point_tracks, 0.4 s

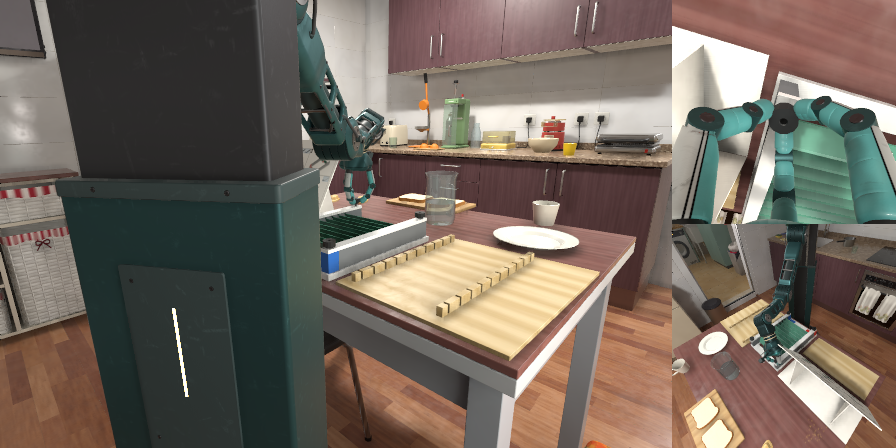R 61 -79 1167, 1 94 33, 49 28 -82, 22, tips 0 -20 152, 17 10 152, -16 9 152. Base. Camera 322, -2 -96 -26
0: (354.9, 159.0, 1.127)
1: (351.1, 196.1, 1.184)
2: (358.3, 199.2, 1.149)
3: (0.000, -0.020, 0.152)
4: (0.017, 0.010, 0.152)
5: (-0.016, 0.009, 0.152)
base: (0.000, 0.000, 0.000)

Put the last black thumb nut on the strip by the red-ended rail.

0: (353.9, 160.5, 1.129)
1: (353.3, 198.0, 1.181)
2: (355.7, 200.1, 1.156)
3: (0.000, -0.008, 0.146)
4: (0.002, 0.000, 0.144)
5: (-0.001, 0.000, 0.144)
